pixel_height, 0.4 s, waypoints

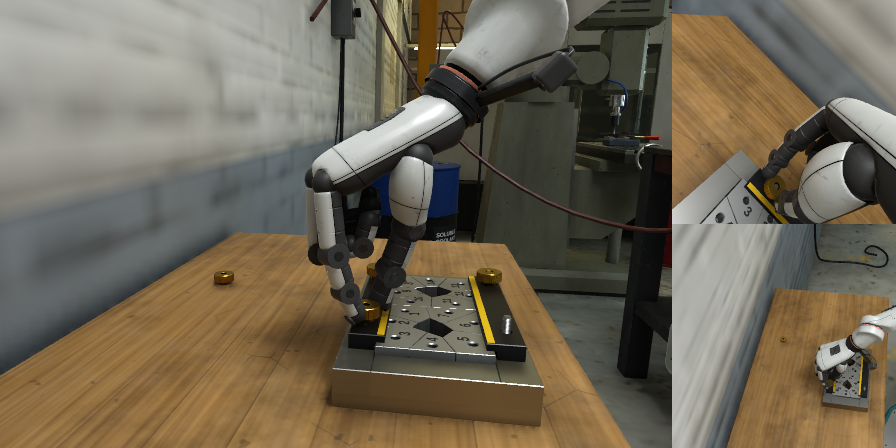R 28 167 470, -3 100 -1, -100 -3 -9, 0, tips 8 50 178, 39 77 179, 9 63 99, -14 58 88, -31 58 79. Base. Camera 243, 0 20 98, 100 -1 0

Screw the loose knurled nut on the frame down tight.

R362295077t516507497i491493496m500500500r500500499l500500500 B500500500
